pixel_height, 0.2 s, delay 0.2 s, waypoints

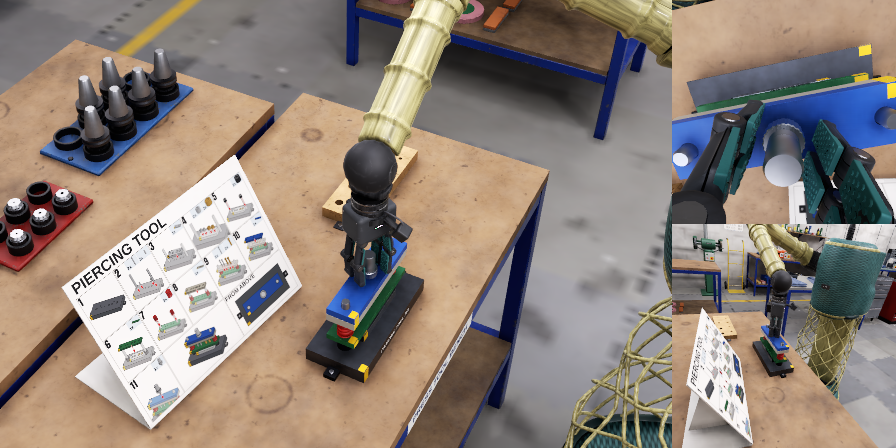R 56 1228 1201, 1 100 0, -83 1 -56, 45. Base. Camera 1387, 0 68 73, 100 0 0

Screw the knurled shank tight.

R367264159500447499500 B501500500
